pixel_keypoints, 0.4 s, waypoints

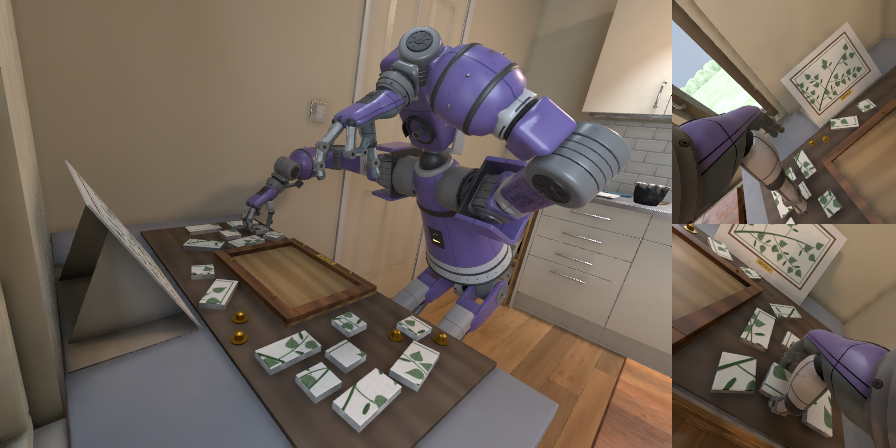R -258 10 1066, -12 95 30, -74 12 -66, 45, tips 15 17 124, 24 77 125, 6 77 125, -10 40 62. L 22 -90 543, -11 95 30, 84 -7 54, 96, tips 15 12 123, 23 -106 124, 6 -106 125, -10 -40 66. Base. Camera 383, 11 -95 -30

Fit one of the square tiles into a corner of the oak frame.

R425441494429492489416495498t500512499i500494499m500494499r500501496 L521309500t500500500i500500500m500500500r500500500 B500500500
